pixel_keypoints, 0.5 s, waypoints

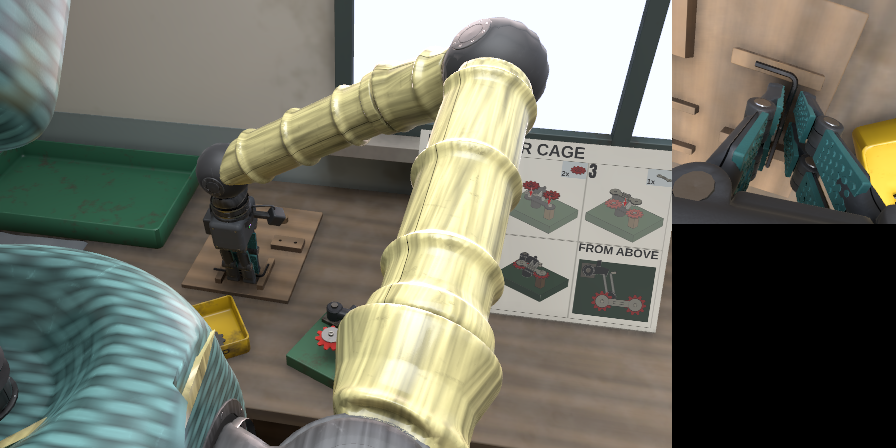R -166 80 1286, 4 71 71, -22 69 -68, 13. Camera 897, -1 -78 -62

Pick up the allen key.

R391527482409558497404582503
